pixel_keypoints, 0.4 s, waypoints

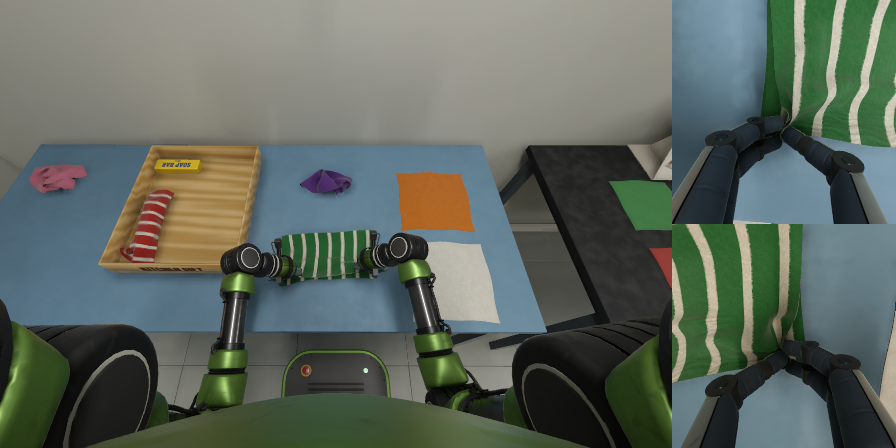R 105 139 892, 0 34 94, 100 -5 1, 0, tips 0 -5 142, 12 7 145, -12 7 145. L -153 161 880, 1 34 94, 100 -5 1, 0, tips 0 7 143, 12 -9 145, -12 -9 145. Base. Head 0 60. Camera 880, 0 -50 -87

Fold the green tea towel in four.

R537557510529571507535570507t500503499i500496498m500497499 L443568512454580509447580509t500497499i500504498m500504498 B500500500 E500500
